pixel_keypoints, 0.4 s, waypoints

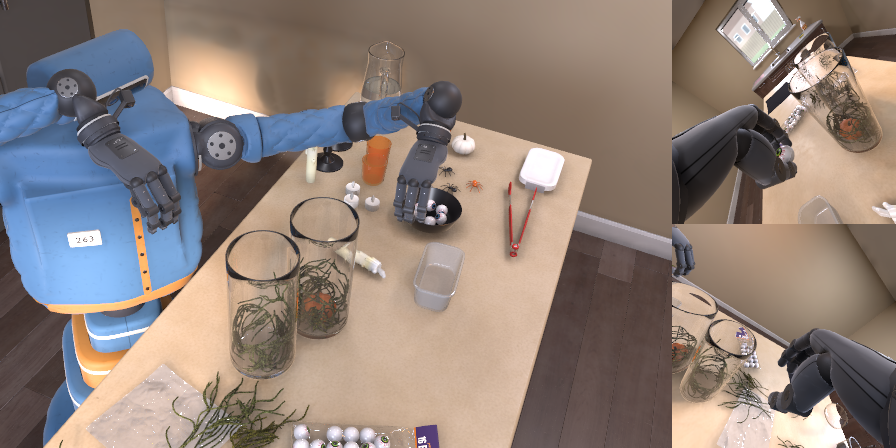R -286 -18 1113, 13 85 51, 78 23 -58, 40, tips 17 19 123, 26 76 125, 6 75 125, -15 76 121. L 138 -25 1342, -7 87 49, 35 -44 83, 20, tips 17 -28 123, 25 -65 125, 6 -64 124, -14 -59 121. Camera 1087, 7 -76 -65

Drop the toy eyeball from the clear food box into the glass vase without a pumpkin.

R306387508320486506349488508t499499500i500500500m500501500r500500500 L546371449537458445534466453t502487497i499508498m500504499r500500500
